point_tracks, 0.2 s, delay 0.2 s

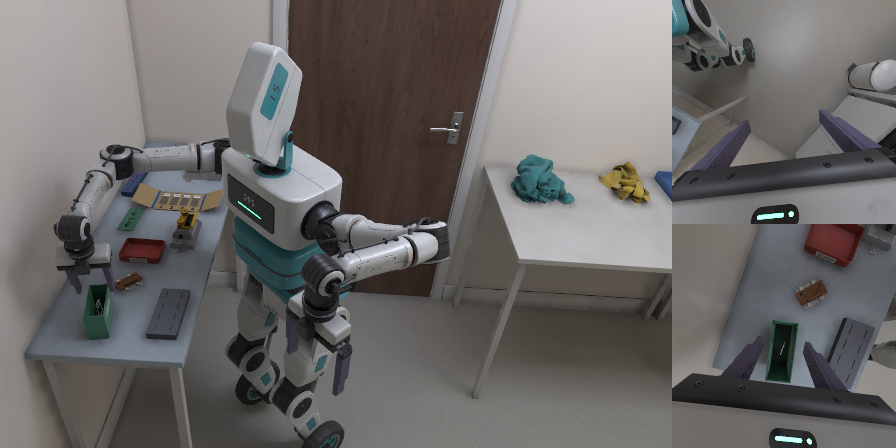R -666 175 1580, -11 63 76, 98 -6 19, 73. L -44 297 1183, -8 79 60, 70 47 -54, 128. Base. Camera 1262, 7 -80 -60
0: (84.8, 260.8, 1.489)
1: (76.3, 287.4, 1.571)
2: (112.1, 284.8, 1.589)
10: (317.2, 326.5, 1.111)
11: (338.9, 388.7, 1.143)
12: (290.5, 345.1, 1.223)
base: (0.000, 0.000, 0.000)

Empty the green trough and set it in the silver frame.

0: (85.3, 262.1, 1.493)
1: (76.7, 288.5, 1.576)
2: (112.5, 285.7, 1.595)
10: (317.1, 326.3, 1.111)
11: (338.8, 388.5, 1.144)
12: (290.4, 344.9, 1.223)
